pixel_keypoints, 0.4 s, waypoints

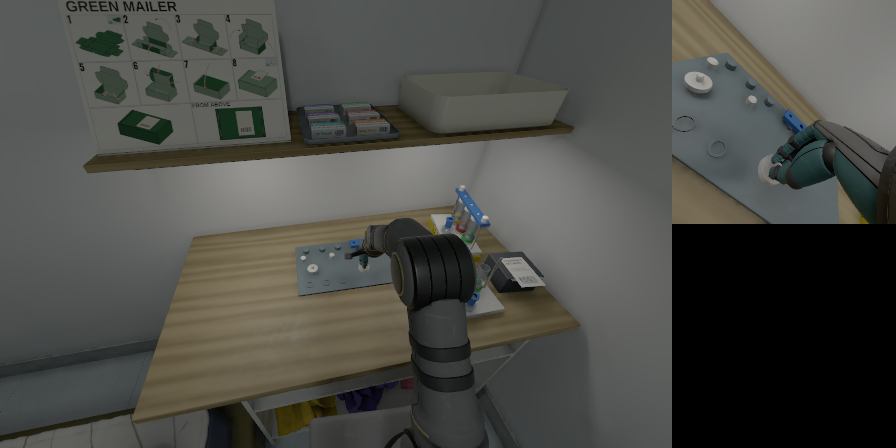R 90 129 836, 1 82 57, -6 -57 82, 2, tips 12 32 105, 18 47 106, 3 46 105. Base. Camera 709, 0 -77 -64

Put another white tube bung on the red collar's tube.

R561493422555544433555540425t501508498i499494498m500498499 B500500500
